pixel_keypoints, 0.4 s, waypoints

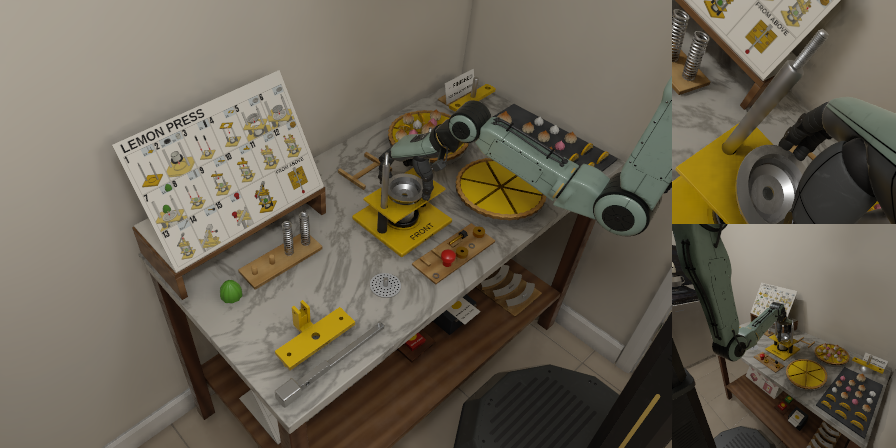R 169 -93 1484, 1 69 72, -81 -42 41, 92, tips 18 2 149, 32 113 150, 8 113 150, -13 52 67. Base. Camera 1116, -1 -70 -71

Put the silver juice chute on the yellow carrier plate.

R572387504586457506551433502t501522500i499488501m500488500r500500500 B500500500
